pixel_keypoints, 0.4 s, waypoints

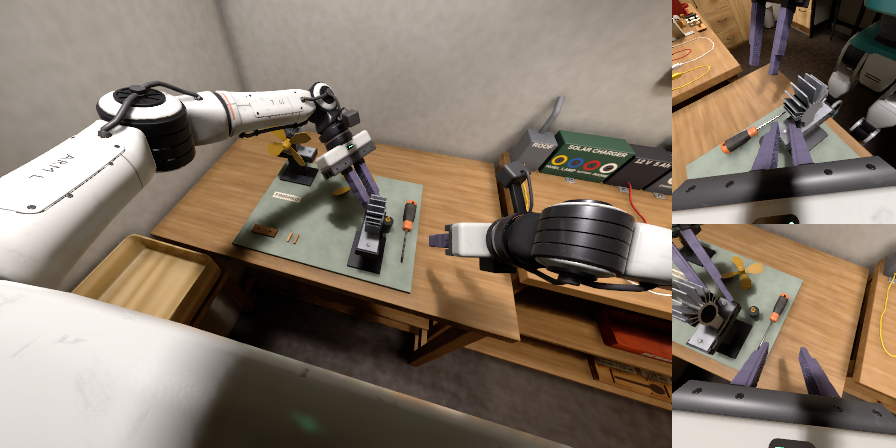R 233 35 484, 1 8 100, 100 2 -1, 56. L 94 -35 554, 50 83 25, -71 56 -42, 18. Base. Head 15 53. Camera 556, 0 -60 -80

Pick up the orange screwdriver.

R632492566588505550618508546 L509399489530475490540462490 B500500500
